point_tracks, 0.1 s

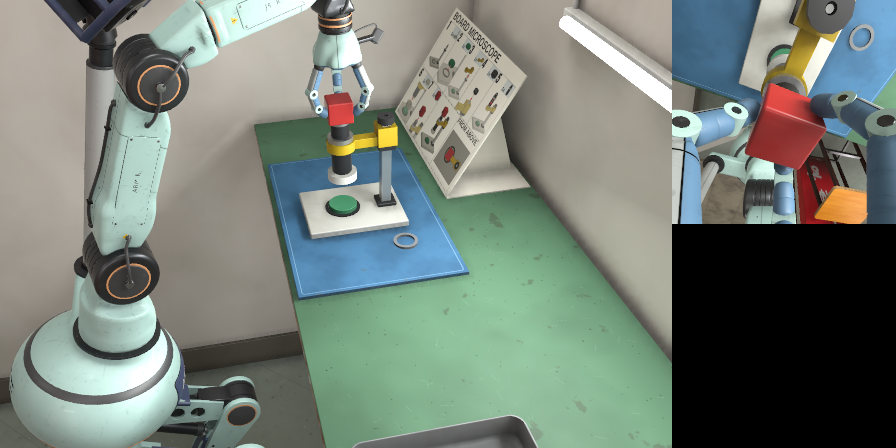R 6 -222 1346, 5 81 59, 5 59 -81, 48, tips 0 -29 145, 30 15 146, -29 16 146. Base. Camera 852, -3 -81 -58
0: (335.3, 43.8, 1.275)
1: (337.3, 96.7, 1.373)
2: (339.4, 113.1, 1.319)
3: (0.000, -0.029, 0.145)
4: (0.030, 0.015, 0.146)
5: (-0.029, 0.016, 0.146)
base: (0.000, 0.000, 0.000)

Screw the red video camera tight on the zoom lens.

0: (335.6, 44.1, 1.274)
1: (337.7, 100.9, 1.359)
2: (338.5, 109.1, 1.332)
3: (0.000, -0.019, 0.141)
4: (0.009, 0.010, 0.138)
5: (-0.010, 0.006, 0.138)
